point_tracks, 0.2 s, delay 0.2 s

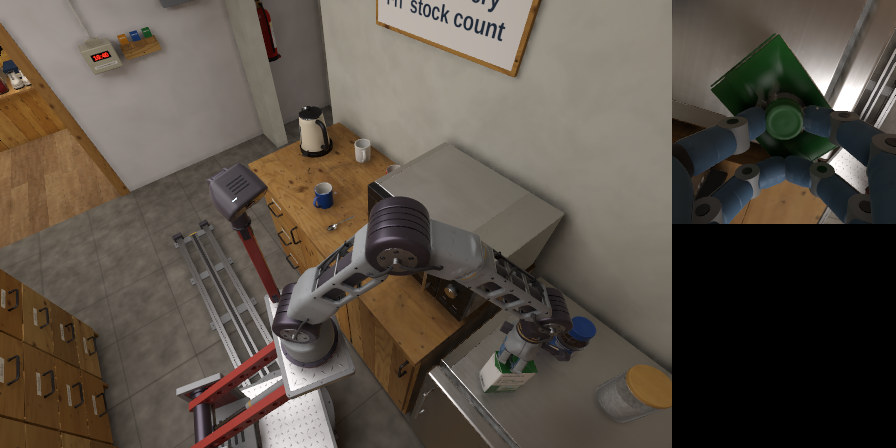R 457 345 872, 9 66 75, -58 65 -50, 19, tips 18 -17 145, 18 18 146, -18 5 142, -18 -5 141. Base. Camera 1978, -9 -65 -75
0: (524.6, 336.0, 0.782)
1: (511.6, 348.2, 0.882)
2: (506.9, 360.9, 0.862)
3: (0.018, -0.017, 0.145)
4: (0.018, 0.018, 0.146)
5: (-0.018, 0.005, 0.142)
6: (-0.018, -0.005, 0.141)
base: (0.000, 0.000, 0.000)

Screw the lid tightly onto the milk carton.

0: (526.1, 335.1, 0.776)
1: (512.8, 347.0, 0.877)
2: (507.8, 360.6, 0.856)
3: (0.018, -0.018, 0.146)
4: (0.018, 0.019, 0.146)
5: (-0.018, 0.006, 0.142)
